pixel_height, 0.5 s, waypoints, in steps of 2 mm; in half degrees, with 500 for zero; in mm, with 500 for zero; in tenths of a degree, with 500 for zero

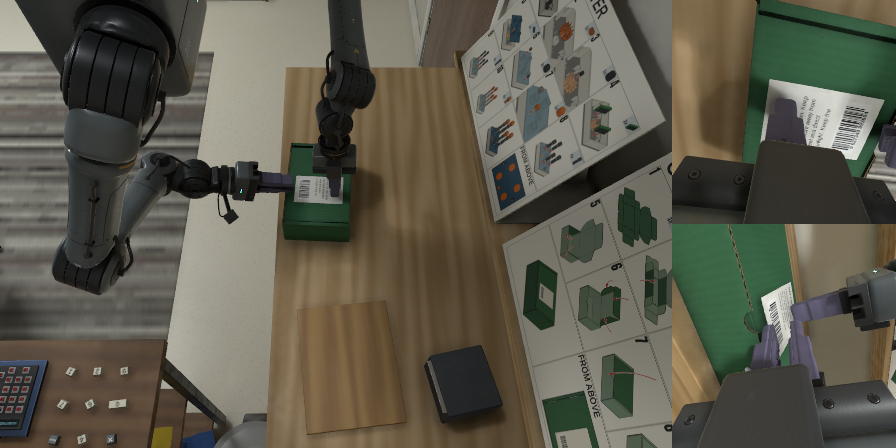R -102 953 671, 95 27 14, 27 -96 -1, 14. L 11 961 661, 2 99 -17, -100 3 4, 0. Base. Camera 1831, 1 86 51, 100 -1 0

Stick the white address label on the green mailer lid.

R264171460501500520535 L320183446500500500524 B500500500
